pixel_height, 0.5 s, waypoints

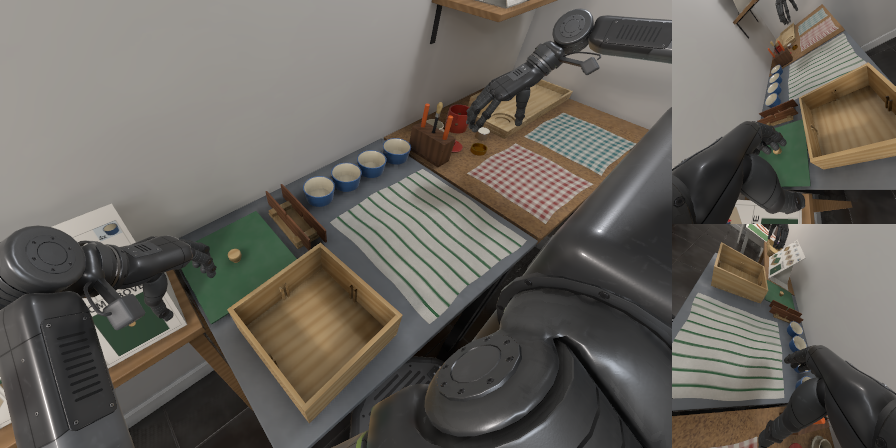R 395 450 720, 0 100 0, -99 0 -17, 96, tips 15 -12 123, 21 106 124, 4 106 125, -13 107 122, -28 104 102. L -246 461 264, 0 100 1, -49 1 -87, 74, tips 15 -2 124, 21 -91 126, 4 -92 125, -12 -92 122, -28 -95 107. Base. Camera 692, -1 75 66, 100 2 0

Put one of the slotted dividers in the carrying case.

R496123242501500500500t500500500r500500500 L235244203506528501460t500480500i500523500m500523500r500523500l501522502 B500500500
